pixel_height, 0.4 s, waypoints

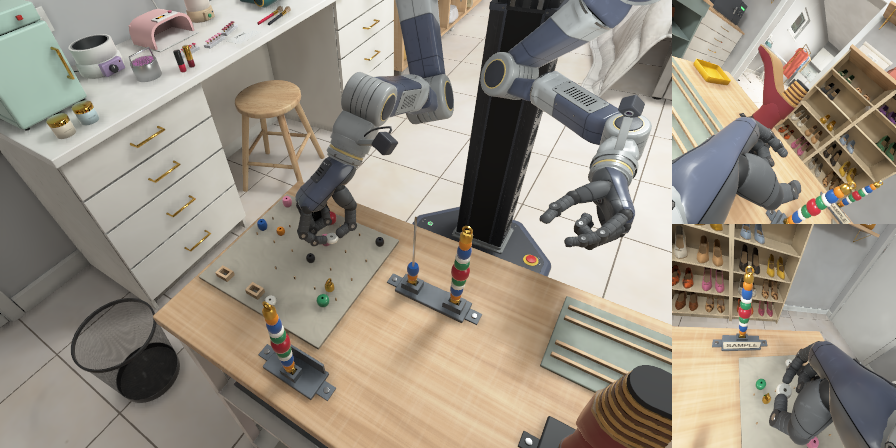R -57 528 485, 11 96 -28, -92 0 -38, 7, tips 18 31 107, 18 61 109, 6 45 65, -10 42 58, -22 41 52. L 287 478 434, -93 18 -32, -32 0 95, 21, tips 16 -21 125, 15 -72 125, 7 -44 74, -10 -40 66, -22 -39 60. Base. Camera 652, -7 71 70, 100 9 0

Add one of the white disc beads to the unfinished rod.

R411206200498483499493t500504498i501495498m500500500r500500501l500499500 L561228174500500500501t500501500i500500500m500500500r500500500l500500500 B500500500
